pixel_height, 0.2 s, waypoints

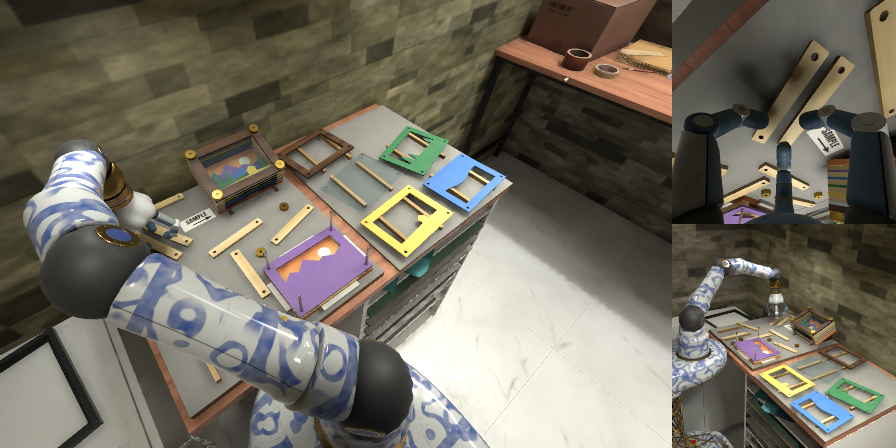R -416 612 466, 6 99 10, 42 -12 90, 37, tips 0 -27 133, 23 13 132, -23 13 132. Base. Camera 663, 0 77 64, 100 0 0

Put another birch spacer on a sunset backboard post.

R155238048501503501501t500500501i500500500m500501500 B500500500
